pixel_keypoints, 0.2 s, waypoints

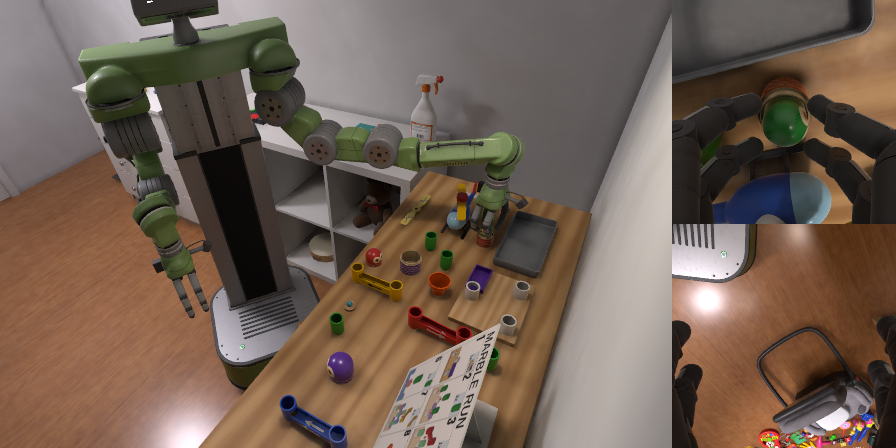R -380 176 1075, 10 77 64, 47 53 -71, 126, tips 18 -74 147, 18 74 147, -18 74 147, -18 -74 147. L 437 7 1179, 8 76 64, -75 47 -47, 31, tips 19 24 147, 18 -24 147, -18 -23 147, -18 24 147. Base. Camera 858, -8 -76 -64

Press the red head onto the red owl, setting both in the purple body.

R340550500350573500362626500 L658435478646493481654482478t500500501i500500500m500499500r500501500 B500500500
